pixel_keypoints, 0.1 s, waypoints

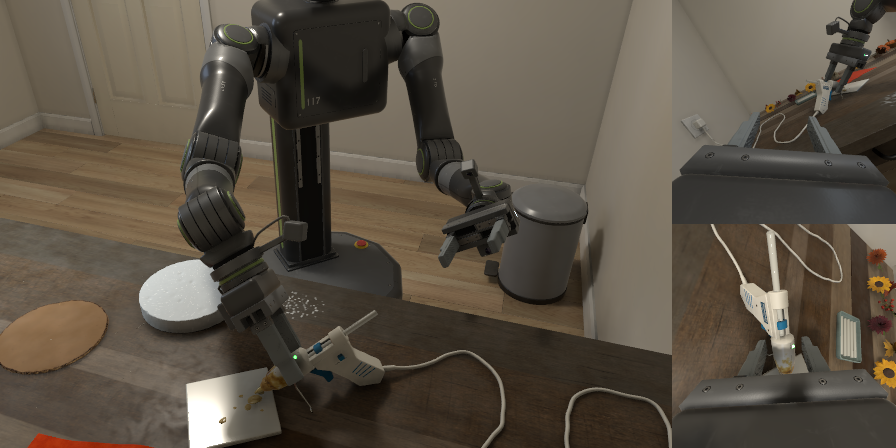R -50 175 687, 50 87 -1, -9 4 -100, 50. L 196 40 821, -40 38 -83, -79 31 52, 68. Camera 566, -1 -85 -53

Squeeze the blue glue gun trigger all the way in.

R411584500460703472456714530 L646493499605550500659525499
